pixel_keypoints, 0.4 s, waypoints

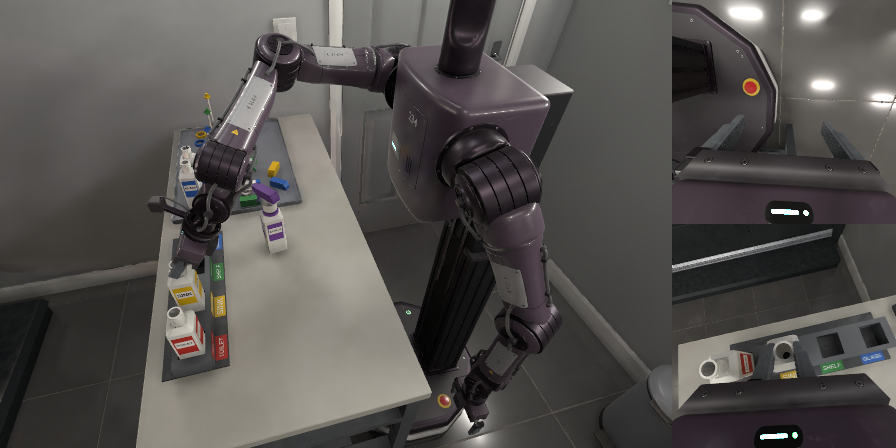R -337 90 781, -56 64 53, -10 -69 72, 25. L 386 565 1117, 1 72 69, 20 68 -71, 110. Base. Camera 1625, 0 -72 -69

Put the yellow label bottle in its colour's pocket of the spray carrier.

R364518515342574526345564502 L635752500 B500500500
